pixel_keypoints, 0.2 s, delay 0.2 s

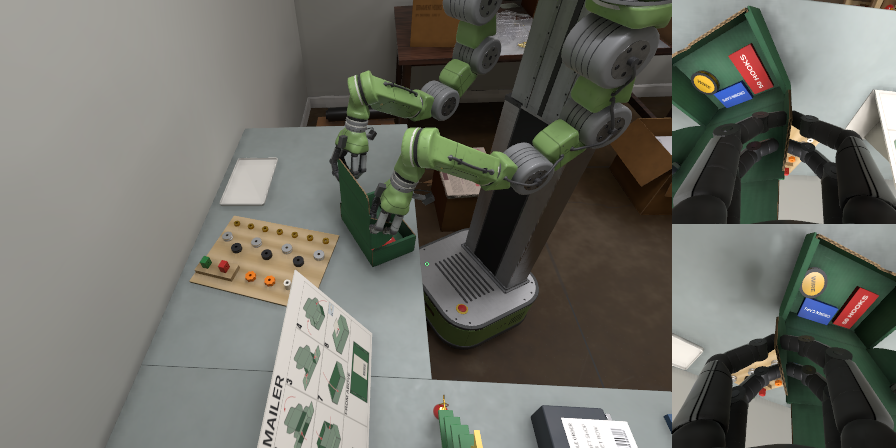R 28 -134 1063, -17 82 54, 70 49 -53, 0, tips 19 -11 143, 18 2 140, -18 8 142, -18 -5 141. L 109 7 925, -26 65 72, -2 74 -67, 0, tips 18 10 142, 18 -3 139, -18 -14 142, -18 7 141. Base. Camera 852, -8 -68 -73

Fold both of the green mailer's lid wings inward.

R521375492508426502513434495t500515493i500479487m500478488r500525486 L559445514544504503541496503t501483490i500523484m500532482r500471479 B500500500
